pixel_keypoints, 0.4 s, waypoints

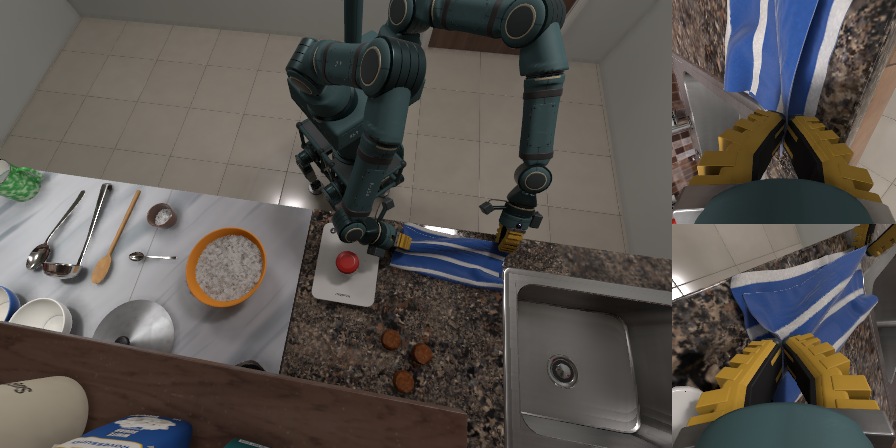R 183 51 833, 78 25 58, 57 10 -81, 0. L 462 59 825, -11 89 44, 19 -41 89, 0. Camera 840, -3 -34 -94

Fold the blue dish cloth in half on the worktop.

R535511501563526499566527507 L682472499665528501667533501
